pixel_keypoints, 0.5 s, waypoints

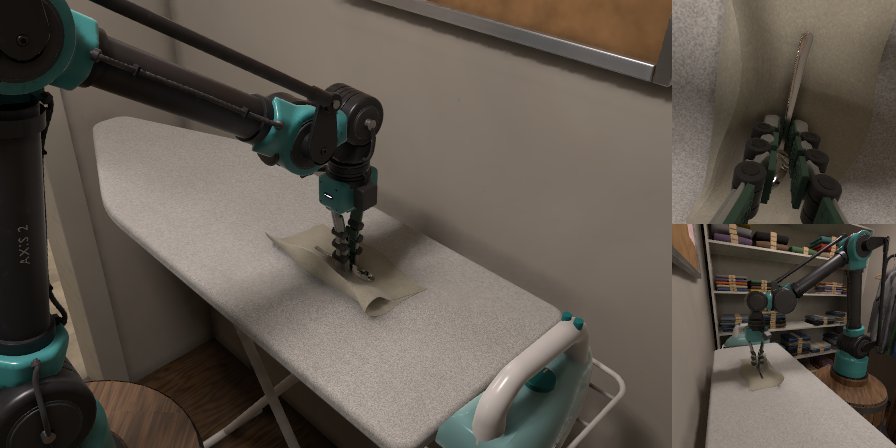R 19 54 1113, 0 83 56, 72 -39 58, 9. Camera 1569, 0 -83 -56

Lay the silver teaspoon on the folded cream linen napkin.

R511447495502547493518533498
